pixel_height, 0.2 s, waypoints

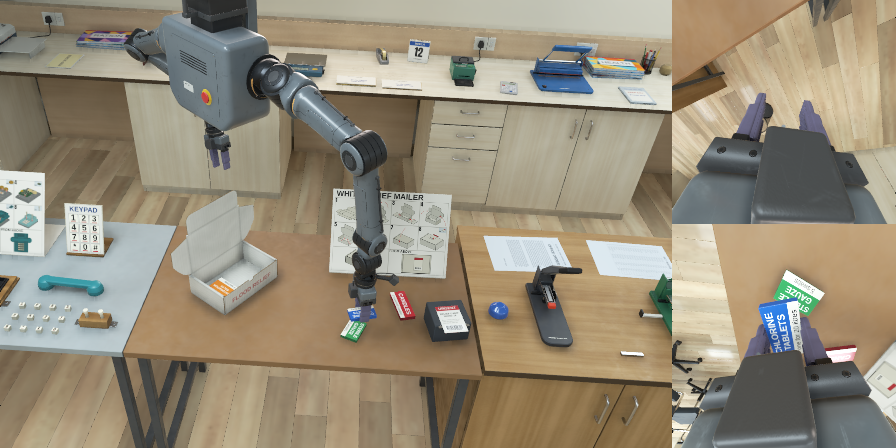R 137 1326 1342, 1 100 -1, -23 1 97, 45. L -396 1240 2041, 13 97 -18, -78 21 59, 50. Base. Camera 1442, 2 59 80, 100 -4 0

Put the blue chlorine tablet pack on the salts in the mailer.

R343303126501513501494 L220164202 B500500500
